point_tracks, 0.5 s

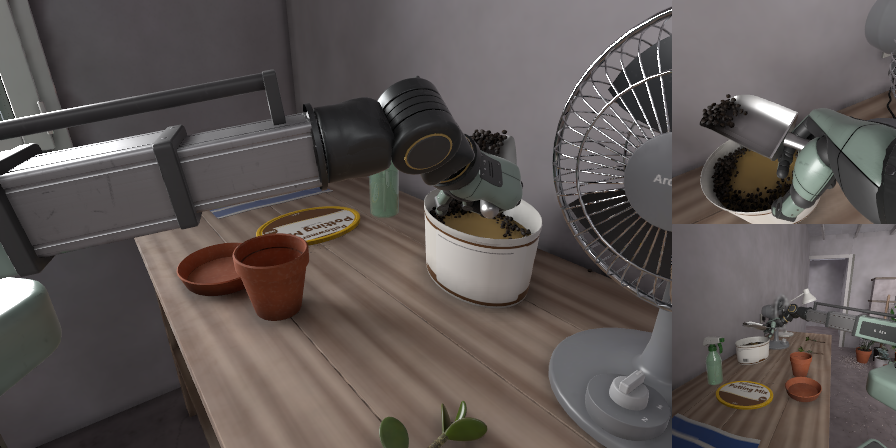R 192 -30 622, 1 37 93, 100 4 -3, 16, tips 3 6 123, 19 34 106, 6 40 66, -6 24 58. Camera 390, -6 -91 -41
0: (499.3, 159.2, 0.510)
1: (458.0, 201.2, 0.622)
2: (483.9, 202.3, 0.621)
3: (0.003, 0.006, 0.123)
4: (0.019, 0.034, 0.106)
5: (0.006, 0.040, 0.066)
6: (-0.006, 0.024, 0.058)

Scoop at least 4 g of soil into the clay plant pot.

0: (499.3, 159.1, 0.510)
1: (457.4, 201.0, 0.622)
2: (484.6, 202.1, 0.621)
3: (0.004, 0.006, 0.124)
4: (0.018, 0.033, 0.106)
5: (0.005, 0.045, 0.065)
6: (-0.006, 0.023, 0.055)
